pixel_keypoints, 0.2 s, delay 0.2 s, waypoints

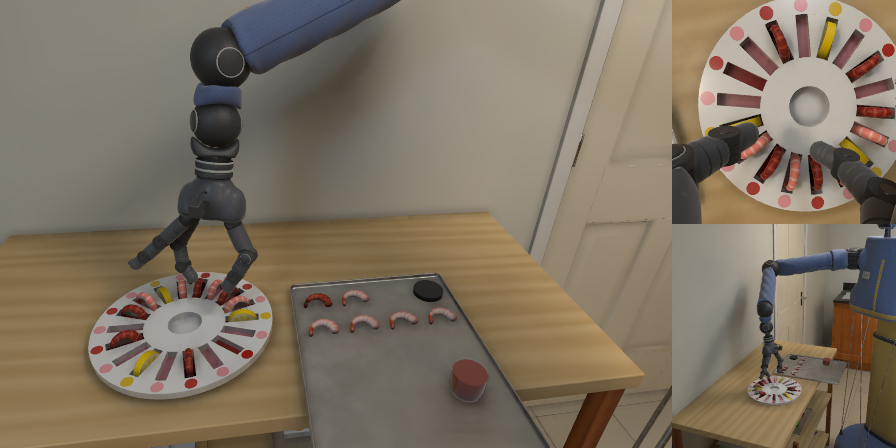R -219 94 774, -12 96 26, -98 -15 10, 94, tips 0 -36 176, 15 124 157, -15 37 178. Base. Camera 567, 3 -87 -49

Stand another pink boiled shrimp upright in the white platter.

R439493573467598517398591483t500500500i500502498m500500500 B500500500
